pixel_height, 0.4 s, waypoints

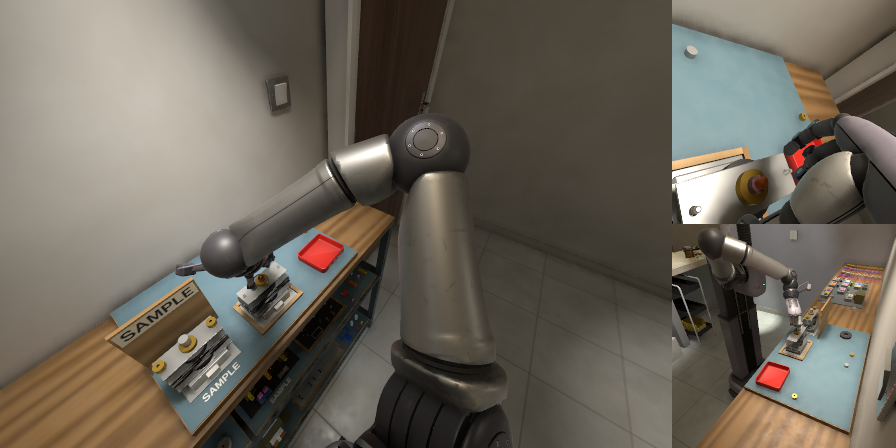R -171 441 330, -5 100 0, 7 0 100, 42, tips 13 1 102, 13 74 100, 5 37 62, -8 34 55. Base. Camera 584, 0 67 74, 100 0 0

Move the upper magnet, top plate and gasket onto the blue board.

R259273136501500504485t500514490i501489490m500500500r500500500 B499500500
